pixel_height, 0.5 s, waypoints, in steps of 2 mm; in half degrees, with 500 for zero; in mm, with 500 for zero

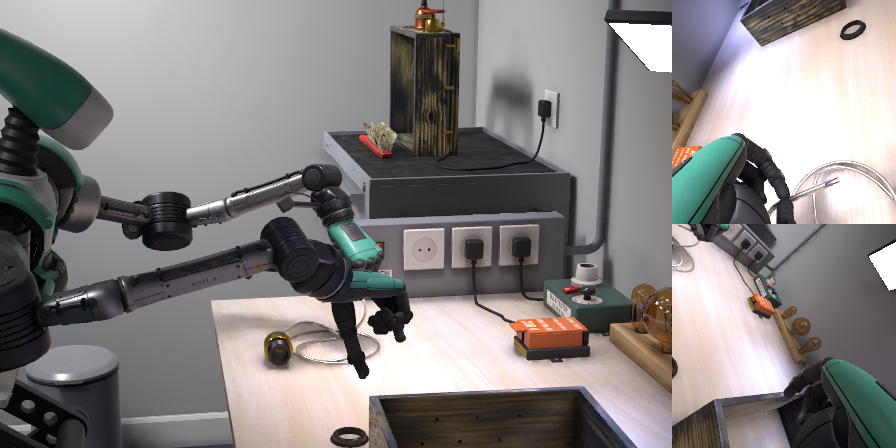R 56 497 1353, 32 95 6, 58 -25 78, 48, tips 15 4 125, 15 90 125, 7 43 74, -9 40 66, -21 39 59. L 23 598 1885, -6 100 8, -68 -10 73, 0, tips 18 -37 107, 19 -52 109, 6 -45 63, -10 -44 55, -22 -42 51. Camera 1455, 0 24 97, 100 0 0

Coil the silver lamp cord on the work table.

R380349479500500500501t500500500i500500500m500500500l500500500 L316314412499502500500t502483489i503515489m500500500r500500500l500500500
